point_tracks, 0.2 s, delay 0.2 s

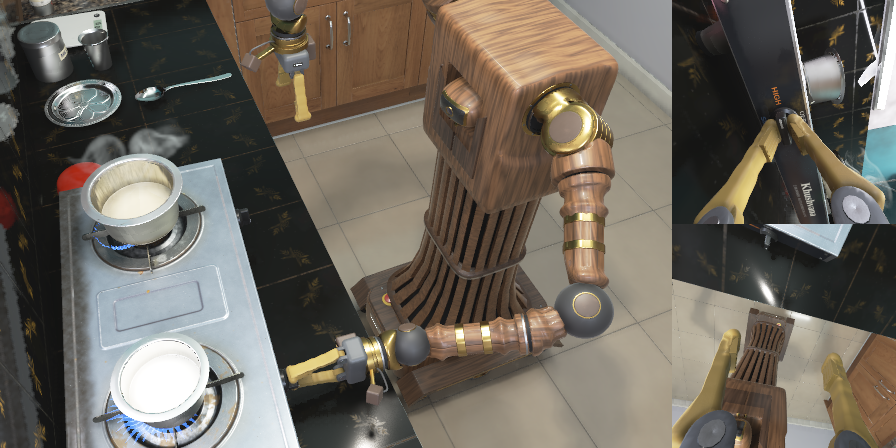R -84 -247 1199, 0 64 77, -37 -71 60, 100. L -68 261 1052, -96 23 -19, 0 -64 -77, 10. Camera 1049, 0 -64 -77
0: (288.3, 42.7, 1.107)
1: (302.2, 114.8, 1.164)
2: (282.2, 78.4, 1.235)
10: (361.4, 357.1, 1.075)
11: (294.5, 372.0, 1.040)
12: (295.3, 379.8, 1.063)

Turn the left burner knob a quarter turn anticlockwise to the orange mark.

0: (288.3, 42.8, 1.107)
1: (302.2, 114.9, 1.164)
2: (282.1, 78.5, 1.235)
10: (369.2, 354.9, 1.077)
11: (302.2, 365.2, 1.030)
12: (303.7, 381.8, 1.080)
